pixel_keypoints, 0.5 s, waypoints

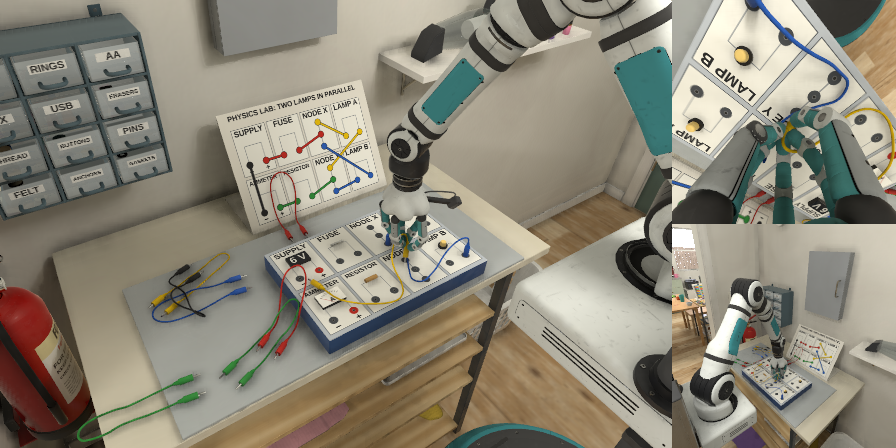R 148 33 1088, 3 76 65, -93 26 -26, 0, tips 0 -9 147, 24 -7 147, 7 6 147, -4 5 145, -12 -4 149. Base. Camera 811, 1 -77 -63

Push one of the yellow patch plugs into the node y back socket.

R569460502568524501562526503t500506496i496500499m494495496r501499500l506502496 B500500500
